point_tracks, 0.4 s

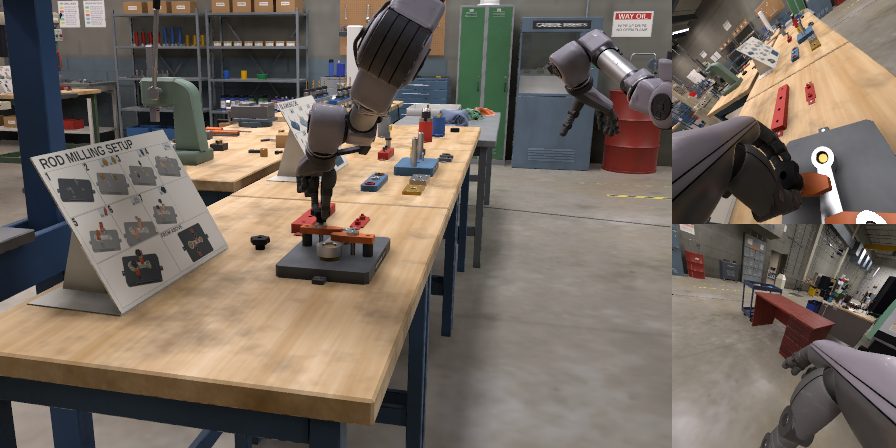R 638 -242 1734, -3 82 57, 96 -13 24, 96, tips 15 -12 123, 26 105 124, 5 106 125, -16 106 122, -40 102 103. L -29 -30 1447, -2 97 25, 20 25 -95, 37, tips 15 -20 124, 23 -71 125, 5 -73 125, -12 -43 56, -28 -40 51. Base. Camera 440, 0 -97 -25
0: (594.9, 85.0, 1.666)
1: (563.4, 131.0, 1.720)
2: (602.9, 126.7, 1.748)
3: (0.015, -0.012, 0.123)
4: (0.026, 0.105, 0.124)
5: (0.005, 0.106, 0.125)
6: (-0.016, 0.106, 0.122)
7: (-0.040, 0.102, 0.103)
10: (322.6, 153.6, 1.417)
11: (324.0, 212.3, 1.420)
12: (319.3, 206.3, 1.474)
13: (0.015, -0.020, 0.124)
14: (0.023, -0.071, 0.125)
15: (0.005, -0.073, 0.125)
16: (-0.012, -0.043, 0.056)
17: (-0.028, -0.040, 0.051)
base: (0.000, 0.000, 0.000)

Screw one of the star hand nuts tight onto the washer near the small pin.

0: (594.8, 84.8, 1.666)
1: (563.3, 130.8, 1.720)
2: (602.8, 126.5, 1.748)
10: (322.5, 151.7, 1.416)
11: (323.2, 209.6, 1.426)
12: (320.2, 205.2, 1.466)
13: (0.017, -0.052, 0.114)
14: (0.022, -0.057, 0.121)
15: (0.005, -0.057, 0.120)
16: (-0.012, -0.042, 0.056)
17: (-0.027, -0.040, 0.051)
